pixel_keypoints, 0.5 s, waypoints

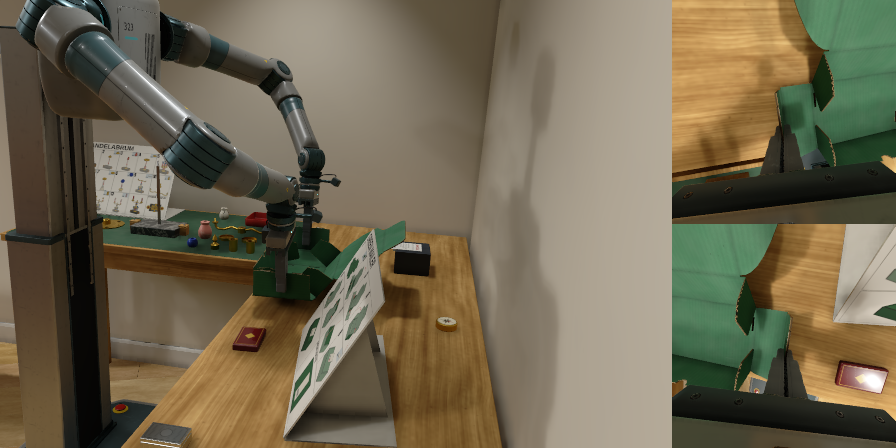R -137 156 1441, -4 91 42, -12 41 -90, 2. L -94 55 1821, -7 99 10, -10 9 -99, 2. Base. Camera 610, 6 -96 -26

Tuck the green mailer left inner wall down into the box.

R452489540452549536451553541 L470453455466513457467512452 B500500500
